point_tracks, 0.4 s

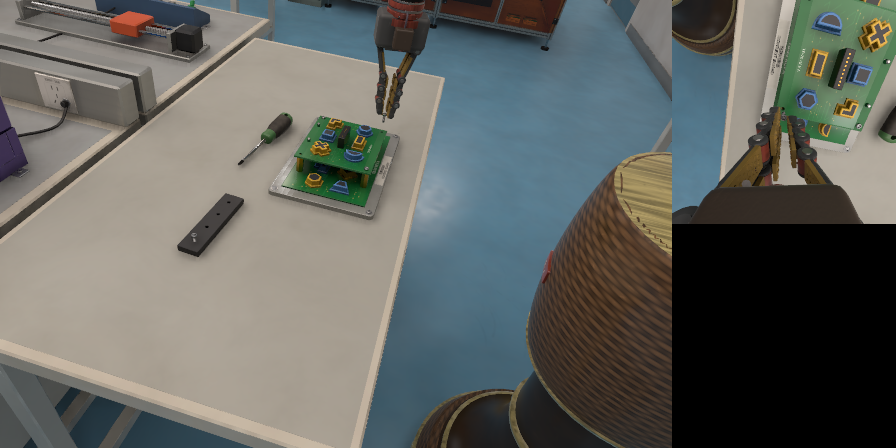R 101 -241 946, -12 76 64, -99 -9 -8, 8. Camera 531, 11 -75 -65
0: (396.8, 44.6, 0.869)
1: (391.6, 104.7, 0.947)
2: (378.2, 103.3, 0.945)

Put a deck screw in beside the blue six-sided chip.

0: (395.4, 52.3, 0.879)
1: (390.3, 110.8, 0.958)
2: (377.9, 109.6, 0.956)
